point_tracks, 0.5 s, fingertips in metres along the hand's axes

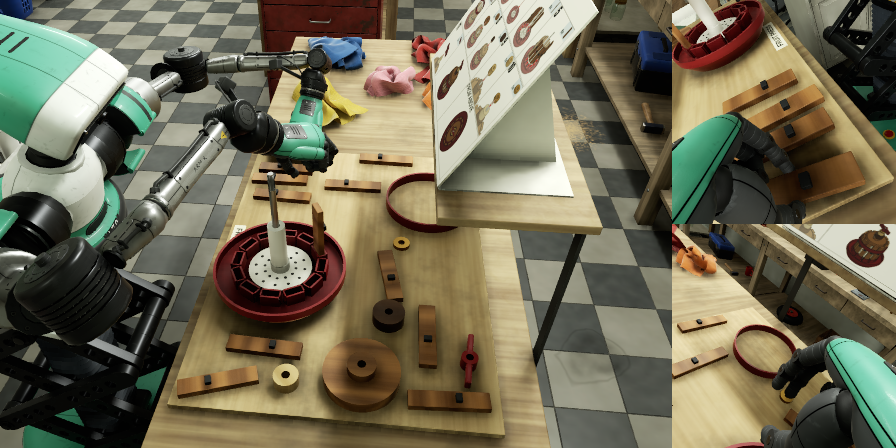R -52 -104 1031, 8 51 86, 91 -39 15, 34, tips 15 22 124, 24 71 126, 6 71 125, -10 40 65, -22 39 59. L -107 -182 1411, -22 72 66, 10 -66 75, 15, tips 14 -23 124, 19 -62 126, 6 -44 69, -10 -40 62, -21 -40 56. Base. Camera 826, -1 -75 -66
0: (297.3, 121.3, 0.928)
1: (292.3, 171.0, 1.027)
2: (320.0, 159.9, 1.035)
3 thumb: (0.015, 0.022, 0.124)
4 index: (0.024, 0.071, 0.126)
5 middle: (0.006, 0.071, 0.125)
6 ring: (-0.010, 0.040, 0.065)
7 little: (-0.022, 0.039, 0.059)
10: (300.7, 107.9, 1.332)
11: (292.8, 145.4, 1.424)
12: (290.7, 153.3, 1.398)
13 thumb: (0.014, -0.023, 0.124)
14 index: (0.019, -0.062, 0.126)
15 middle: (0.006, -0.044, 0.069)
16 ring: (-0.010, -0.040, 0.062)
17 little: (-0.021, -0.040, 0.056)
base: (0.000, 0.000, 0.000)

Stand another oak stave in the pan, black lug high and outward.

0: (251.8, 106.8, 1.019)
1: (276.3, 154.5, 1.111)
2: (296.7, 135.5, 1.110)
6 ring: (-0.010, 0.040, 0.066)
7 little: (-0.022, 0.040, 0.059)
10: (324.5, 100.5, 1.273)
11: (300.3, 143.7, 1.331)
12: (300.5, 147.1, 1.314)
13 thumb: (0.018, -0.036, 0.122)
14 index: (0.018, -0.050, 0.122)
15 middle: (0.007, -0.044, 0.064)
16 ring: (-0.010, -0.041, 0.057)
17 little: (-0.021, -0.041, 0.053)
